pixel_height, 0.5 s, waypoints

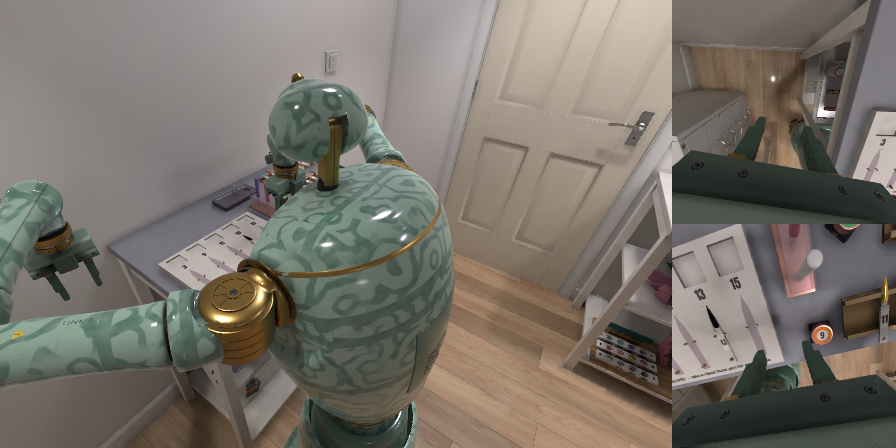R -122 543 804, -1 100 -1, 60 1 80, 50. L -528 544 494, 0 100 0, 71 0 70, 50. Base. Camera 625, 2 59 81, 100 -3 0

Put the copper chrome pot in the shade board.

R304202083500503499500 L080286081 B500500500
